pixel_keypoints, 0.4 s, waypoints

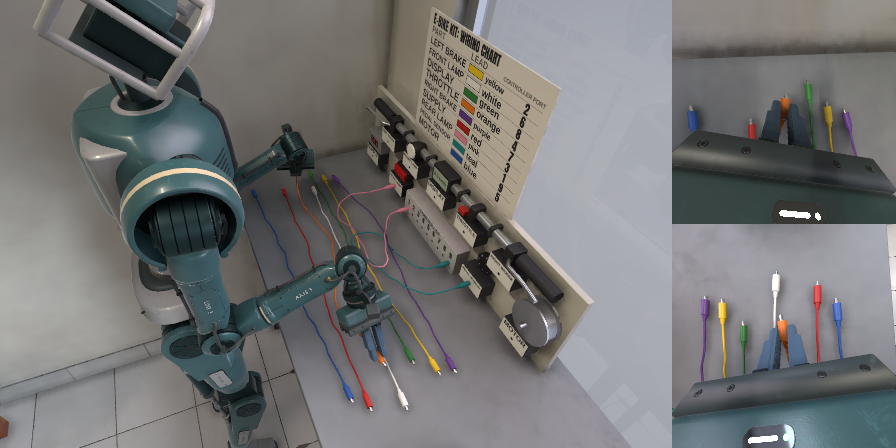R 88 273 942, 28 93 23, -86 35 -37, 11. L -124 -169 1382, -5 19 98, 100 -5 6, 11. Base. Camera 908, 0 -71 -70

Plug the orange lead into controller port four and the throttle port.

R527569490555628507551638506 L460414443476436443470434448 B500500500
